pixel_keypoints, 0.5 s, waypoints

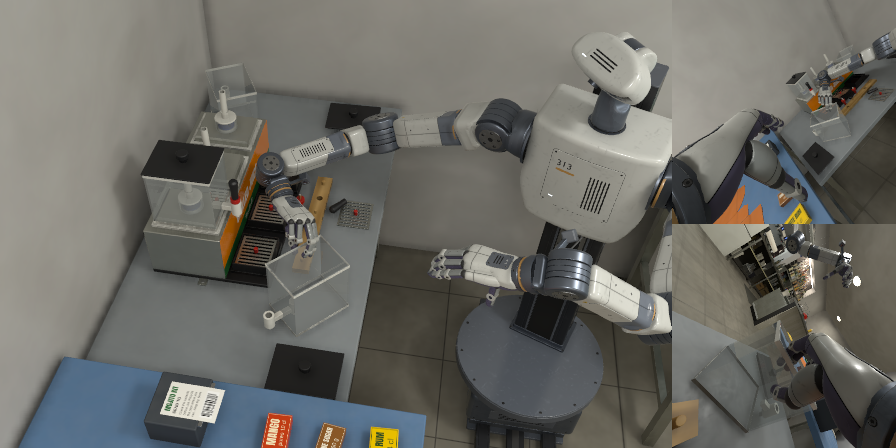R -86 66 1840, -1 99 15, 68 11 -72, 30, tips 15 24 125, 24 69 125, 6 69 126, -10 40 66, -22 39 60. L 238 107 1368, -31 50 81, 80 60 -7, 96, tips 15 12 123, 21 -106 124, 4 -106 125, -13 -107 122, -28 -104 102. Base. Camera 1527, 1 -68 -73

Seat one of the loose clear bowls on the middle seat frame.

R464467500460537497469539503t500508500i500491500m500490500r500500500l500500500 L658539500 B500500500
